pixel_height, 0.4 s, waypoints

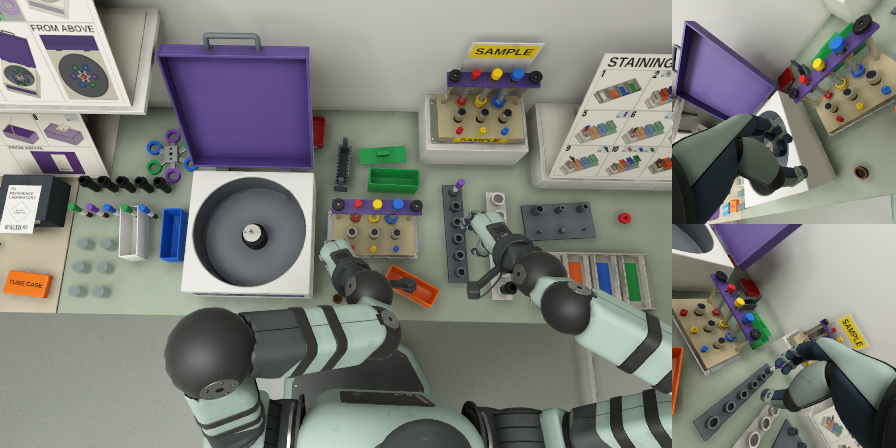R 256 805 175, -1 100 1, -24 -1 97, 33, tips 13 17 105, 20 62 106, 5 62 106, -8 34 55. L 3 828 124, -13 98 -16, 34 -11 -93, 35, tips 13 -15 104, 20 -63 105, 5 -63 106, -8 -34 55. Base. Camera 1036, 0 97 25, 100 0 0

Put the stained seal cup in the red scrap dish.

R472238232500500500501t500500500i500501500m500500500r500500500 L342285158512428506499t500500500i500500500m500499500r500500500
